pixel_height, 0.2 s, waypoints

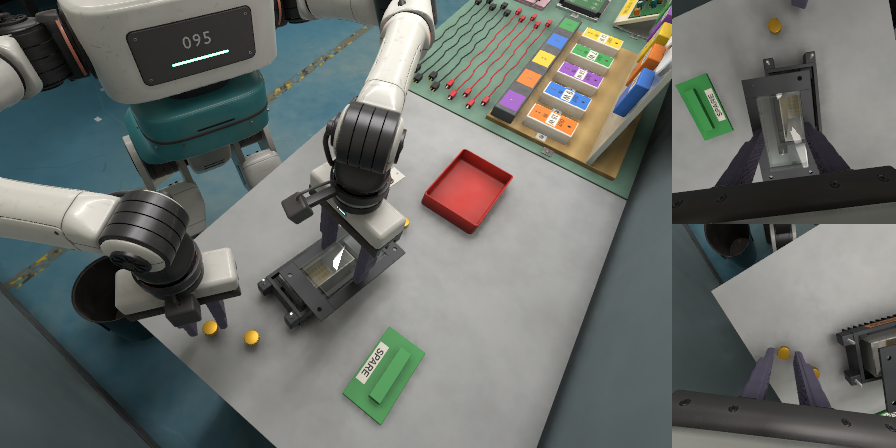R -154 567 185, 0 100 0, 96 0 28, 32. L 51 526 281, 0 100 0, -66 0 75, 64. Base. Camera 613, 6 84 55, 100 -7 0

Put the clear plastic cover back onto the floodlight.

R206321046 L344257087500500500494 B500500500
